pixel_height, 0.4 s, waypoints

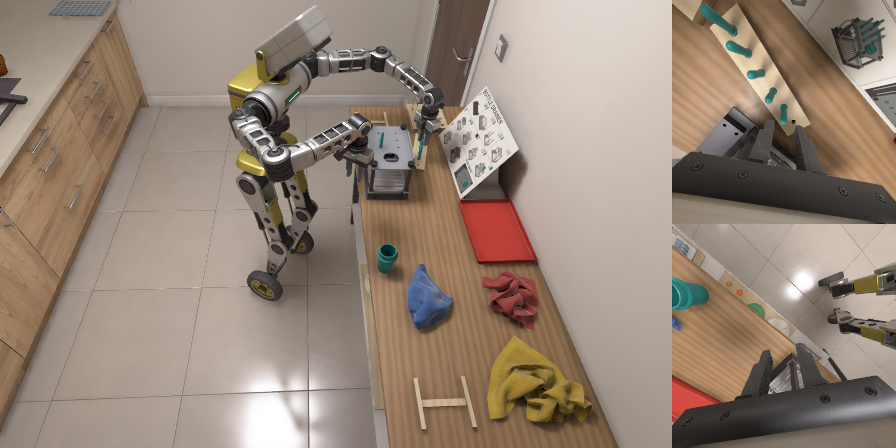R 95 1011 1099, 0 100 0, -83 0 55, 33. L 401 1119 1441, 0 100 0, 54 0 -84, 27. Base. Camera 1238, 2 76 65, 100 -3 0

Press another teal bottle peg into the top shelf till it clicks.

R353174228 L422141113500500500500 B500500500
